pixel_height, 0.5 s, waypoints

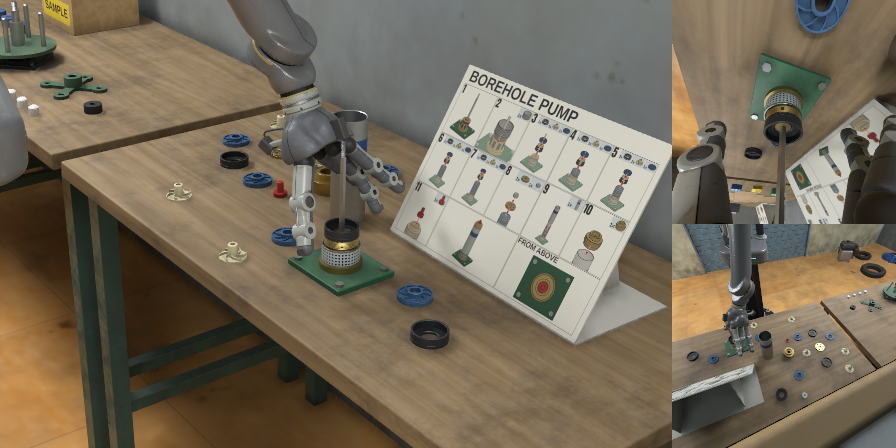R 20 721 1495, 33 91 -24, 59 0 81, 152, tips 0 -92 177, 30 125 157, 0 90 178, -30 122 160. Base. Camera 806, 1 44 90, 100 -2 0

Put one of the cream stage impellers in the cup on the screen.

R307195115500500499470t500518499i500500500m500479499r500503497
